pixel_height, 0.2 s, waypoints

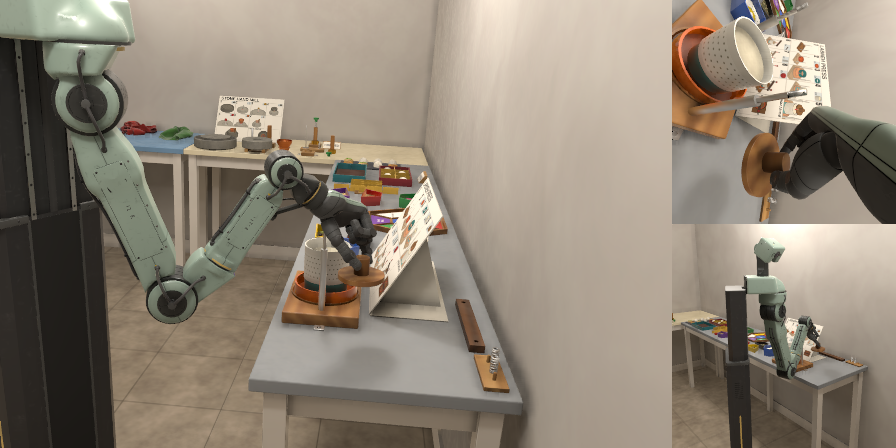R 79 444 1216, 50 79 -34, 56 0 83, 15, tips 19 32 149, 20 79 150, 8 54 76, -13 51 68. Base. Camera 632, 2 29 96, 100 -5 0

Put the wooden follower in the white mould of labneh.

R364241215501502499485t501519495i502483495m500500500r500500500 B500500500
